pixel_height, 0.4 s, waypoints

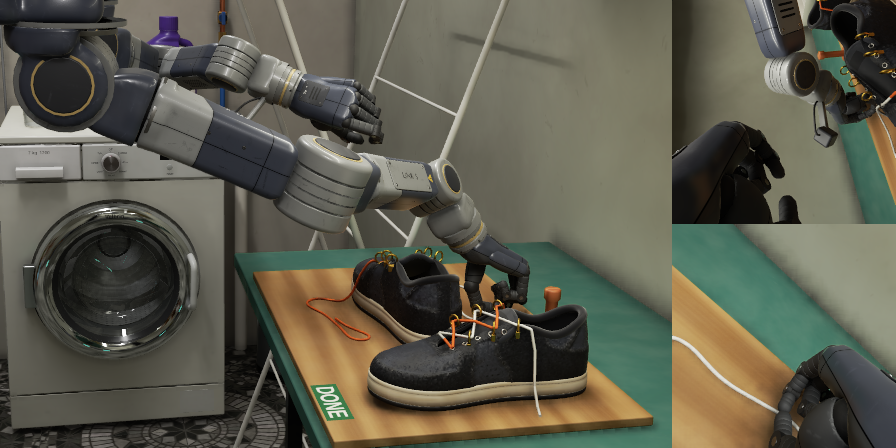R 249 518 1467, 4 100 2, 94 -4 33, 0, tips 17 39 107, 19 51 109, 6 43 74, -10 40 66, -22 39 59. L 61 280 1564, 70 56 45, -61 15 78, 9, tips 18 -30 107, 18 -64 108, 6 -43 74, -10 -40 66, -21 -39 60. Base. Camera 526, 1 25 97, 100 -3 0

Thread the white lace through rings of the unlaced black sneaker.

R495308017500500500500t501508495i501492494m500500497r500500497l501500498 L374143243506504494501t500501499i500500500m500500501r500500500l500500499 B500500500
